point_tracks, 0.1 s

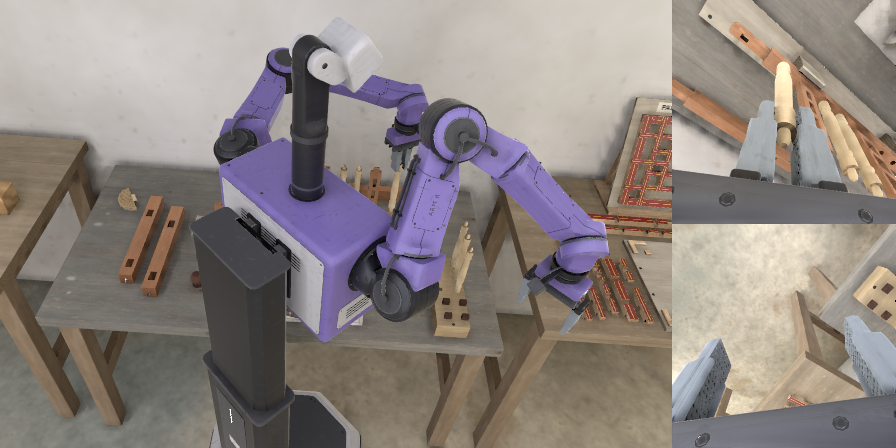R 433 180 1132, -7 72 69, -68 -54 49, 94. L 181 -169 1557, -7 72 69, -88 28 -38, 17. Base. Camera 1276, 7 -72 -69
0: (564.4, 272.1, 1.049)
1: (568.0, 327.4, 1.104)
2: (520.3, 293.2, 1.160)
10: (404.8, 128.6, 1.475)
11: (392.8, 165.5, 1.550)
12: (403.8, 162.4, 1.564)
base: (0.000, 0.000, 0.000)

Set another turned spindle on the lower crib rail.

0: (564.7, 272.4, 1.049)
1: (568.3, 327.6, 1.104)
2: (520.6, 293.5, 1.160)
10: (400.3, 130.4, 1.495)
11: (391.0, 165.8, 1.574)
12: (397.0, 164.1, 1.582)
